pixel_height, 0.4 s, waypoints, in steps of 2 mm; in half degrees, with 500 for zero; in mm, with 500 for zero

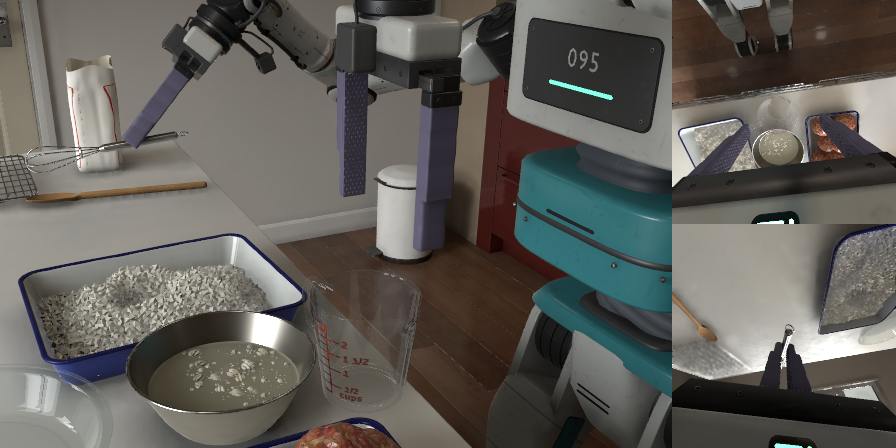R -276 271 983, -59 74 -33, 23 -24 -94, 10. L 47 230 609, -1 100 0, 43 0 -90, 128. Camera 1332, 0 38 93, 100 0 0

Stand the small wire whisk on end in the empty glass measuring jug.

R164114554487521476490 L439241551500500499500
